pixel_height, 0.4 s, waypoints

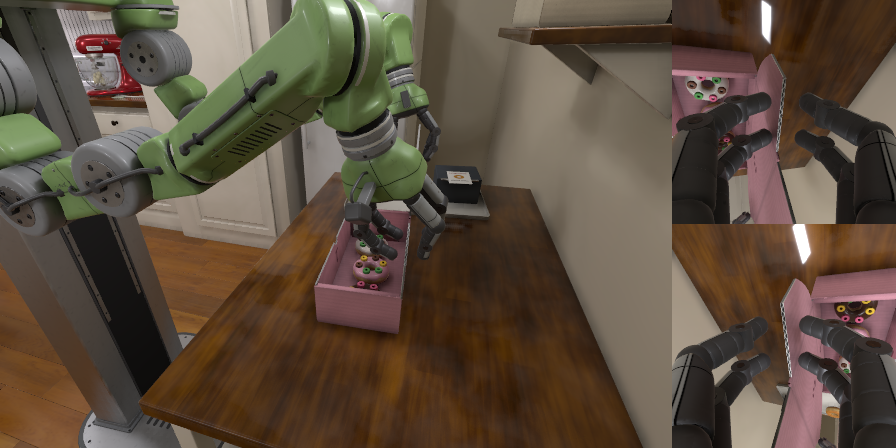R 90 244 383, 37 92 16, -87 27 41, 26, tips 18 -21 147, 18 21 146, -18 21 147, -18 -21 147. L 168 243 712, 24 92 -31, 96 -27 -4, 22, tips 19 20 145, 18 -19 145, -18 -18 145, -18 18 145. Base. Camera 444, -1 49 87, 100 3 0

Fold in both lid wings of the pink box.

R404251181500500499499t500500499i500500501m500499499r500500500 L413166180500500499503t500501502i500498502m500497502r500503502 B500500500
